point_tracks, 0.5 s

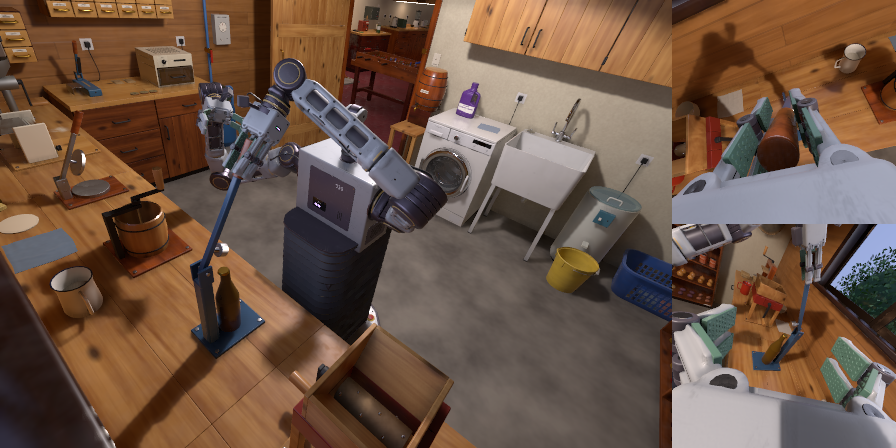R -346 -293 1054, 41 72 -56, -82 1 -58, 112. L -220 -131 769, -52 86 0, -75 -45 49, 26. Camera 908, 12 -80 -59
0: (216.8, 109.3, 1.121)
1: (245.2, 132.5, 1.092)
2: (202.9, 126.3, 1.016)
10: (265.9, 121.1, 0.769)
11: (232.9, 162.3, 0.780)
12: (245.0, 169.7, 0.758)

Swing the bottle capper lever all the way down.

0: (216.9, 109.2, 1.121)
1: (245.4, 132.5, 1.092)
2: (203.1, 126.2, 1.016)
10: (277.8, 128.2, 0.806)
11: (247.0, 168.0, 0.817)
12: (257.8, 174.6, 0.797)
